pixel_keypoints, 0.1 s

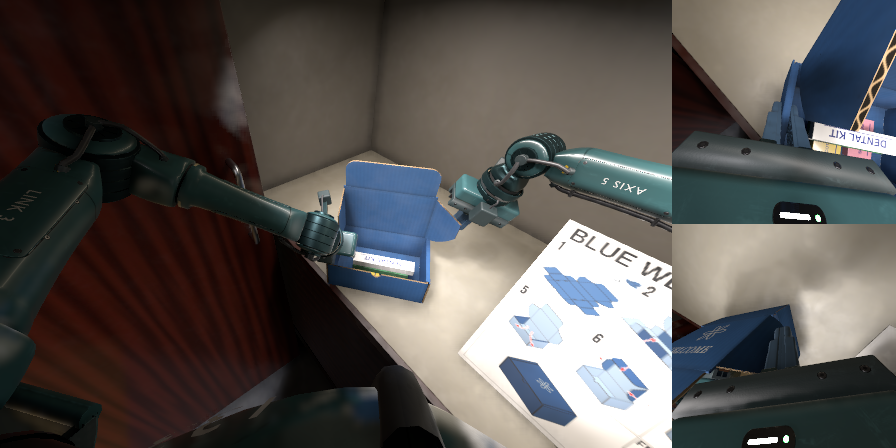R 247 10 565, -26 55 79, 91 40 3, 0. L 1 53 635, 15 18 97, 97 15 -18, 9. Base. Head 12 42. Camera 525, 0 -74 -67

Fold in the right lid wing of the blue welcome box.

R641456454600503477608506478 L491522501503532503496530500 B500500500
